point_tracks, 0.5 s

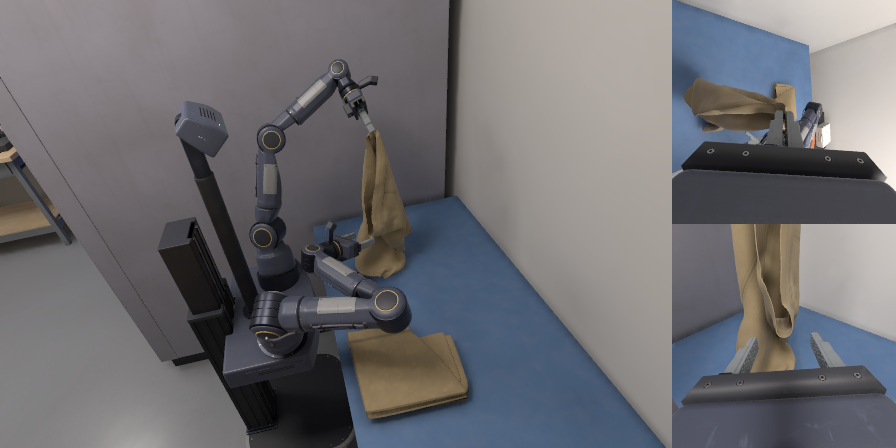R 88 50 1323, 72 -25 64, 69 19 -70, 76. L 114 -302 1241, 46 87 -16, -17 -10 -98, 4. Base. Camera 1049, -14 -80 -58
0: (335.5, 248.0, 1.246)
1: (350.8, 234.6, 1.356)
2: (371.5, 240.7, 1.289)
10: (353.2, 97.9, 1.260)
11: (370.3, 127.5, 1.229)
12: (370.8, 130.0, 1.252)
base: (0.000, 0.000, 0.000)

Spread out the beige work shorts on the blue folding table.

0: (338.1, 247.3, 1.253)
1: (354.0, 234.5, 1.360)
2: (372.8, 239.9, 1.300)
10: (353.2, 97.8, 1.260)
11: (370.3, 127.3, 1.228)
12: (370.9, 129.9, 1.253)
